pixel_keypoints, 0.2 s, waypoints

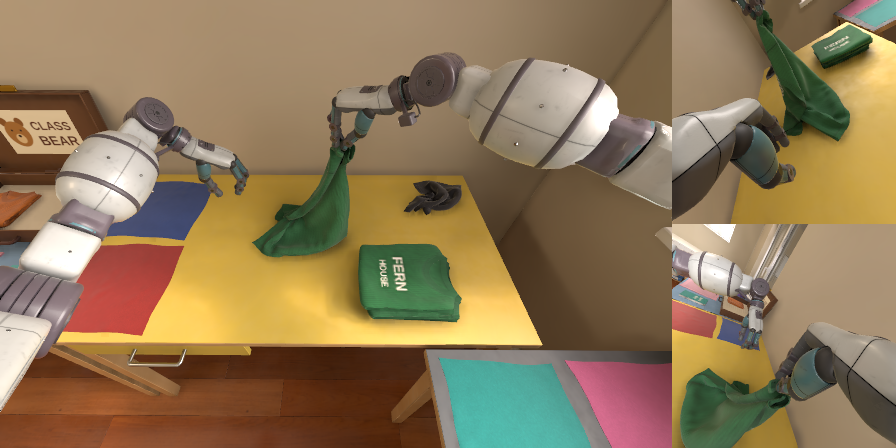R 11 -199 674, -30 50 81, -81 -58 6, 0, tips 19 48 154, 29 65 155, 6 65 154. L -318 -101 827, 1 67 74, -96 21 -18, 33, tips 21 -31 153, 30 -85 154, 6 -84 154. Base. Head 0 48. Camera 1423, 0 -67 -74

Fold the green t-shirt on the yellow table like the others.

R522311500t507536483i500475488m501489495 L392395523396447524410444519t500500499i500500500m500500500 B500500500 E501500
